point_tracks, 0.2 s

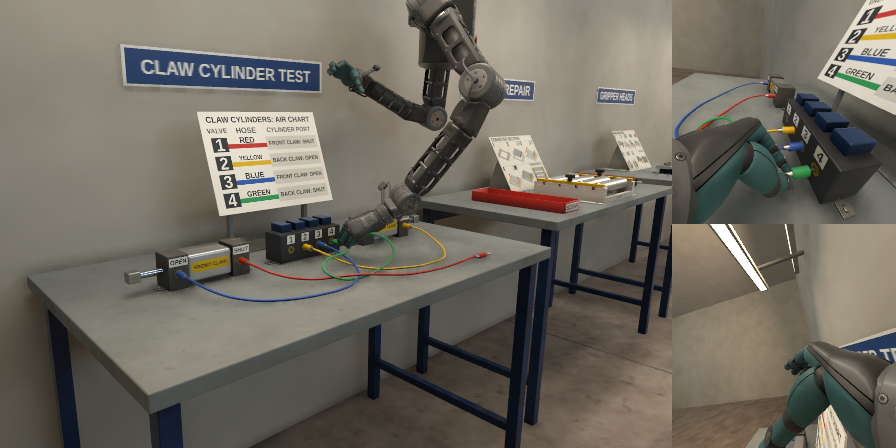R 44 -477 1692, 11 60 -80, -71 -51 -48, 96, tips 15 -12 123, 21 106 124, 4 106 125, -13 107 122. L 20 54 1485, -45 61 64, 74 -15 66, 0, tips 14 -36 124, 16 -54 126, 7 -43 68, -10 -41 61. Base. Camera 413, 1 -98 -21
0: (343.9, 65.2, 1.787)
1: (360.4, 89.3, 1.720)
2: (335.8, 66.5, 1.664)
3: (0.015, -0.012, 0.123)
4: (0.021, 0.106, 0.124)
5: (0.004, 0.106, 0.125)
6: (-0.013, 0.107, 0.122)
10: (362.2, 215.9, 1.407)
11: (344.4, 241.2, 1.491)
12: (339.3, 242.4, 1.478)
13: (0.014, -0.036, 0.124)
14: (0.016, -0.054, 0.126)
15: (0.007, -0.043, 0.068)
16: (-0.010, -0.041, 0.061)
base: (0.000, 0.000, 0.000)

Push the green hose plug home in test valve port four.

0: (343.9, 65.3, 1.788)
1: (360.4, 89.3, 1.720)
2: (335.7, 66.5, 1.664)
10: (360.1, 215.0, 1.415)
11: (342.4, 240.1, 1.499)
12: (337.4, 241.3, 1.486)
13: (0.018, -0.060, 0.115)
14: (0.021, -0.031, 0.115)
15: (0.007, -0.043, 0.065)
16: (-0.010, -0.041, 0.059)
